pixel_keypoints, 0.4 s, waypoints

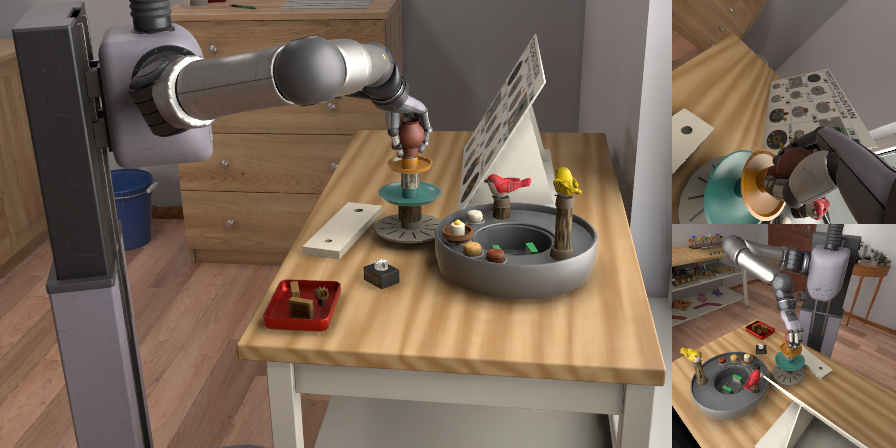R 123 -133 1600, 9 91 41, 62 -37 69, 18, tips 14 23 103, 17 51 105, 3 56 106, -11 50 102. Base. Camera 672, -5 -92 -39

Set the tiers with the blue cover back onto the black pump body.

R564278497564381500573375494t500517495i499490497m501492497r501497499 B500500500
